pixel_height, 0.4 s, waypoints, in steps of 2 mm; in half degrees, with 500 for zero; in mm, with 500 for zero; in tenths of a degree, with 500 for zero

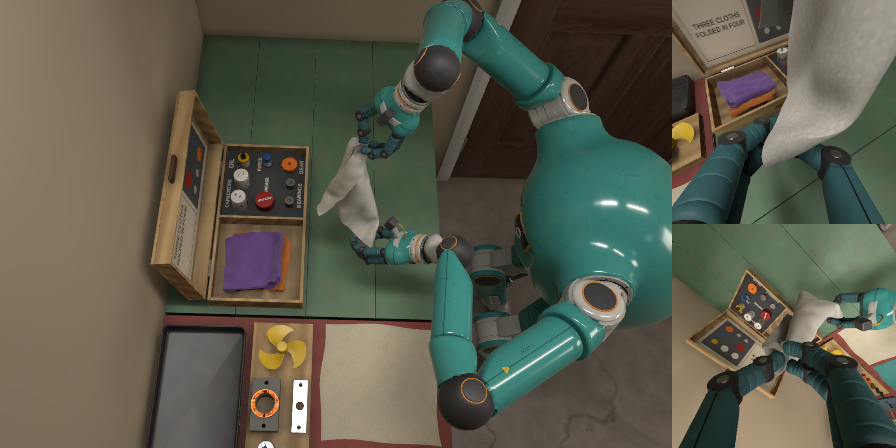R 97 984 648, -39 92 1, 63 28 -72, 0, tips 0 -7 143, 12 7 144, -12 8 144. L 101 1244 560, -74 58 34, 51 16 85, 0, tips 0 1 144, 12 -5 147, -12 -1 146. Base. Camera 2126, 4 90 44, 100 -4 0

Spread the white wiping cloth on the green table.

R373131563501502503500t500525484i500480489m500480490 L366252452478515492500t500470478i500528483m500524485 B500500500
